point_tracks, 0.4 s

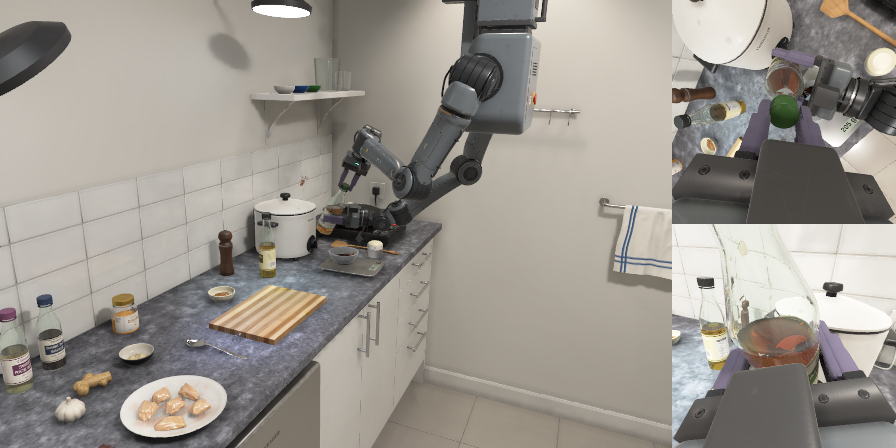R -32 -42 1989, -99 -13 5, 11 -50 86, 68. L 36 -144 1917, -39 76 52, 92 38 12, 31. Base. Camera 708, 1 -96 -28
0: (358.0, 216.1, 1.983)
1: (325.3, 217.8, 1.951)
2: (328.1, 206.6, 2.026)
10: (358.3, 156.9, 1.855)
11: (351.3, 186.6, 1.920)
12: (338.5, 181.2, 1.914)
base: (0.000, 0.000, 0.000)

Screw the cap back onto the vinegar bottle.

0: (357.9, 215.7, 1.980)
1: (325.4, 216.7, 1.953)
2: (327.9, 206.5, 2.019)
10: (358.0, 157.0, 1.856)
11: (345.9, 185.6, 1.913)
12: (342.9, 182.3, 1.924)
